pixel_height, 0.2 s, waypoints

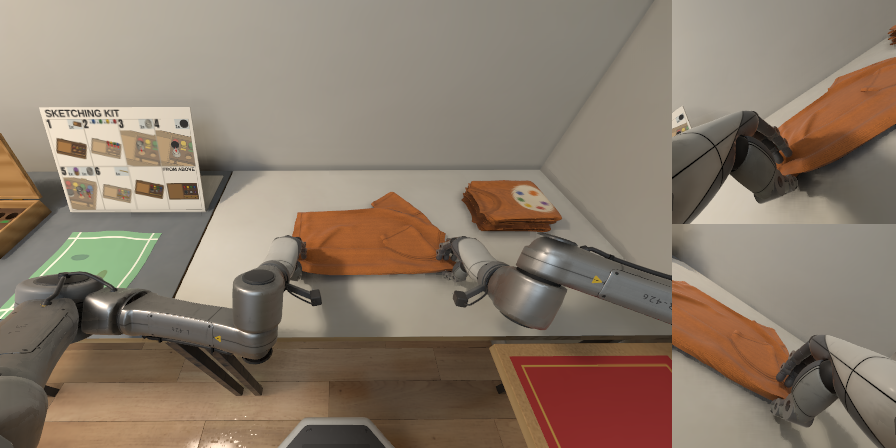R 269 530 366, -7 94 34, -1 -34 94, 27, tips 15 29 134, 24 72 136, 7 72 135, -11 69 131. L -91 528 368, 7 94 34, 0 34 -94, 27, tips 15 -29 134, 25 -73 136, 6 -72 135, -11 -70 131. Base. Head 0 46. Camera 560, 0 72 69, 100 0 0

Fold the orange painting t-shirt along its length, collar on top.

R444264030500500500502t500498500i500501499m500501500r500504500 L298263031500500500502t500502500i499499499m500499500r500497500 B500500500
